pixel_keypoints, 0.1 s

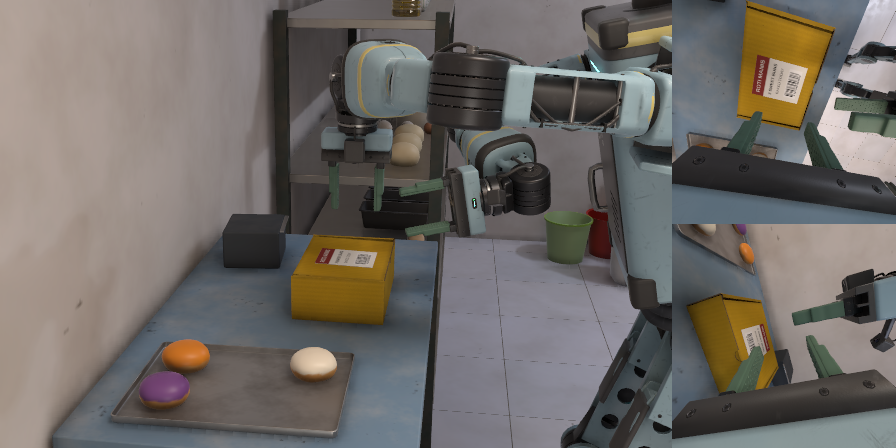R 125 -21 1417, -98 19 -1, -18 -94 -28, 60. L 34 -37 1389, -1 95 31, 99 5 -13, 60. Base. Camera 589, 0 -95 -31

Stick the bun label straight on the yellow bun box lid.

done
